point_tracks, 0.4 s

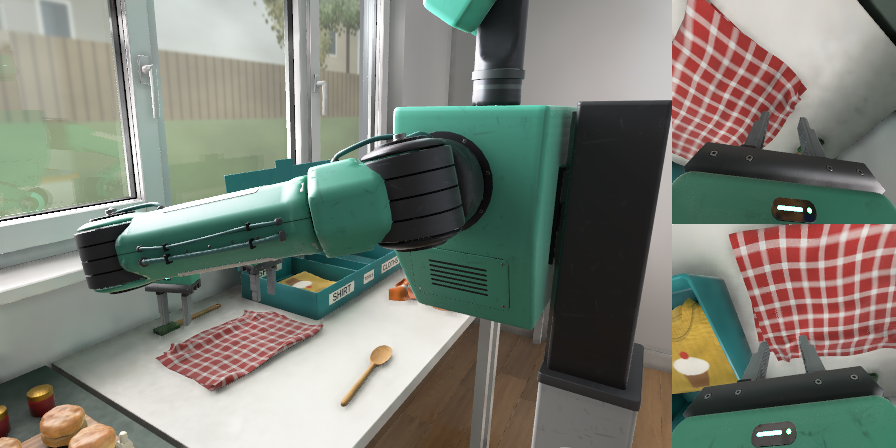R -187 179 1180, 1 97 24, -57 20 -80, 44. L -365 217 1038, 0 97 24, -99 -3 14, 43. Base. Camera 543, 0 -97 -24
0: (260.8, 247.8, 1.152)
1: (271.4, 288.1, 1.206)
2: (254.2, 296.0, 1.155)
10: (170.6, 268.2, 1.009)
11: (162.5, 317.1, 1.042)
12: (188.2, 318.8, 1.033)
base: (0.000, 0.000, 0.000)

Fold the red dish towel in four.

0: (266.9, 251.1, 1.123)
1: (277.6, 292.1, 1.178)
2: (259.7, 300.6, 1.126)
10: (175.7, 264.6, 1.025)
11: (166.3, 313.7, 1.053)
12: (194.1, 313.4, 1.054)
